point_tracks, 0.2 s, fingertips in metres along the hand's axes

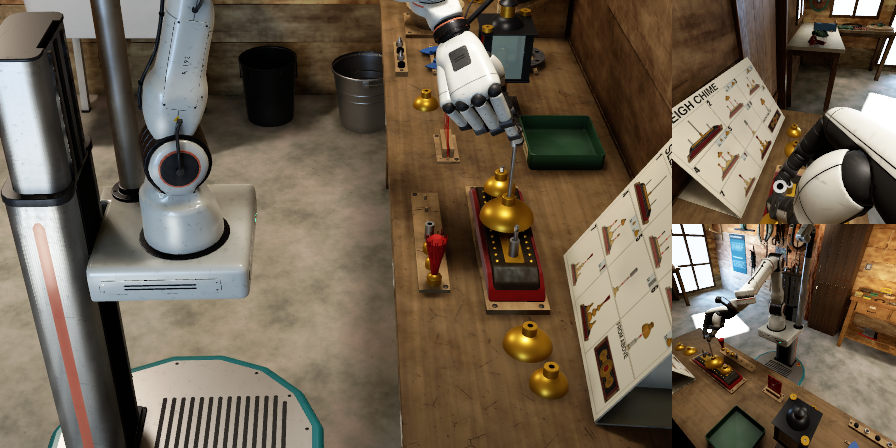R 313 -161 1627, 55 71 43, -11 58 -81, 2, tips 21 49 176, 23 82 178, 9 64 89, -14 61 79, -31 60 72. Base. Camera 1040, -1 -82 -57
0: (481.2, 77.1, 1.574)
1: (513.8, 127.7, 1.636)
2: (514.4, 134.0, 1.618)
3 thumb: (0.021, 0.049, 0.176)
4 index: (0.023, 0.082, 0.178)
5 middle: (0.009, 0.064, 0.089)
6 ring: (-0.014, 0.061, 0.079)
7 little: (-0.031, 0.060, 0.072)
base: (0.000, 0.000, 0.000)

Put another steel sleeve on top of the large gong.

0: (480.6, 84.1, 1.582)
1: (513.1, 134.6, 1.642)
2: (513.6, 140.3, 1.626)
3 thumb: (0.023, 0.063, 0.172)
4 index: (0.024, 0.069, 0.173)
6 ring: (-0.015, 0.060, 0.079)
7 little: (-0.030, 0.059, 0.072)
